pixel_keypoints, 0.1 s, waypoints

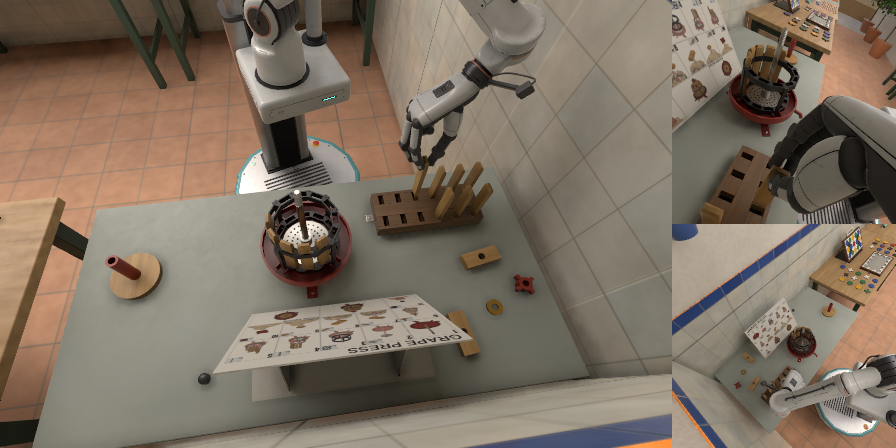R 219 -157 768, 3 68 73, -99 10 -4, 5, tips 22 53 176, 33 80 178, 9 79 178, -14 58 83, -30 58 75. Base. Camera 806, 0 -48 -88

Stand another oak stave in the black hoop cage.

R584331425578405433571405435t503525491i498487495m499487494r499501499l500501498 B500500500
